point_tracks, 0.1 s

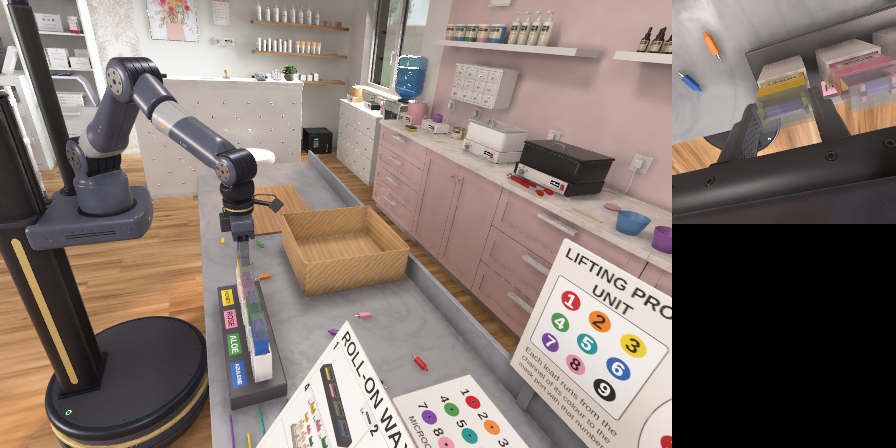R -226 75 855, -6 88 48, 35 46 -81, 49. Base. Camera 645, 7 -88 -47
0: (238.6, 209.6, 0.798)
1: (240.3, 246.5, 0.883)
2: (244.1, 261.7, 0.827)
base: (0.000, 0.000, 0.000)

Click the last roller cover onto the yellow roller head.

0: (238.7, 210.4, 0.799)
1: (240.7, 248.2, 0.880)
2: (244.0, 261.1, 0.833)
